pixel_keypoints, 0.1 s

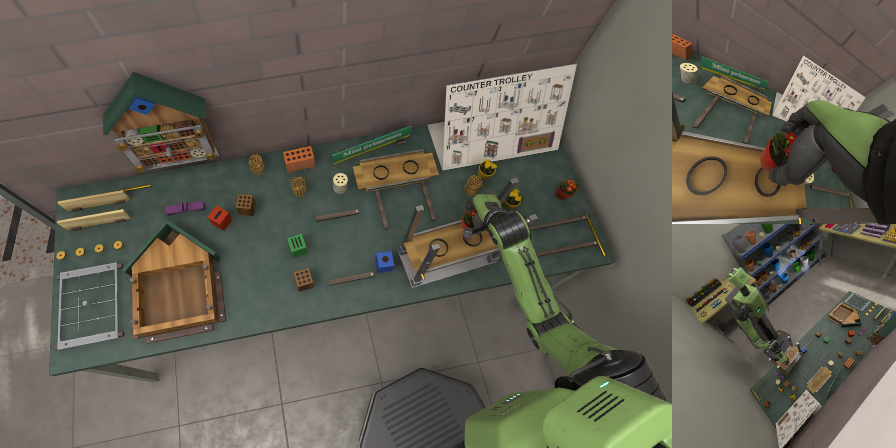R 370 -10 1229, -2 38 92, 4 -92 38, 45, tips 15 14 124, 24 74 125, 7 74 125, -10 37 60. Base. Camera 1381, -1 -38 -92

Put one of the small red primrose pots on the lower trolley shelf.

R655473502641513504641488500t500511498i499494499m500495499r500500500 B500500500
